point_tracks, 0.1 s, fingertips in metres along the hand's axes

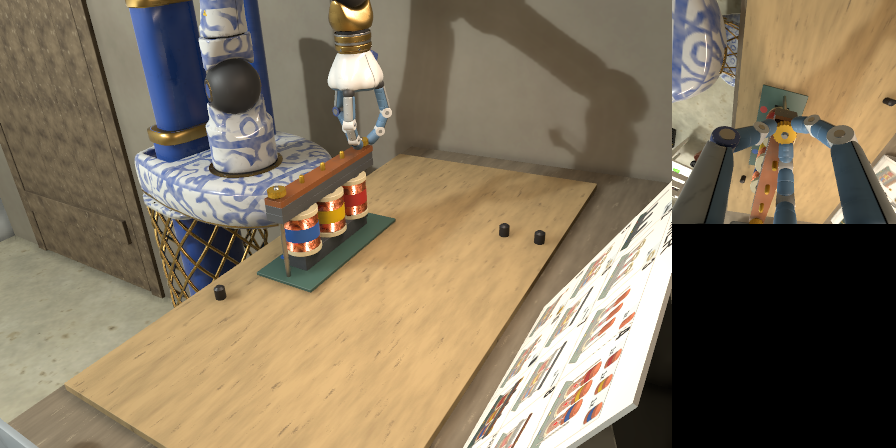R 41 -149 990, 9 88 47, 64 31 -70, 21, tips 0 -18 147, 18 8 147, -14 11 146. Base. Camera 498, -9 -88 -46
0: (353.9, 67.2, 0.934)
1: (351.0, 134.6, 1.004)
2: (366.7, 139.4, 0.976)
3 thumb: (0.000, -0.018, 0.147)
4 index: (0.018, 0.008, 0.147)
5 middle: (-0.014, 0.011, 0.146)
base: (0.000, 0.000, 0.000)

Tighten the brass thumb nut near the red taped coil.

0: (353.9, 66.1, 0.933)
1: (352.5, 134.6, 0.998)
2: (365.0, 137.4, 0.980)
3 thumb: (0.000, -0.019, 0.147)
4 index: (0.019, 0.008, 0.147)
5 middle: (-0.015, 0.011, 0.146)
